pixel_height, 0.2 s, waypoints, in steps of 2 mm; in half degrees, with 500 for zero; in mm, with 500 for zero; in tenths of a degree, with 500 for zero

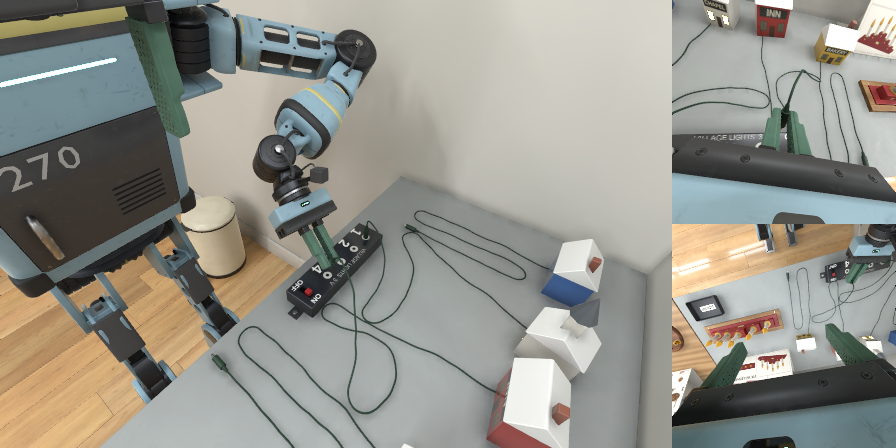R -155 106 183, 0 100 0, 61 -1 79, 110. L -5 448 399, 49 62 -61, -76 -3 -65, 10. Base. Camera 1390, 1 67 74, 100 -2 0

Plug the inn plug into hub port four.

L329250473485506485490 B500500500
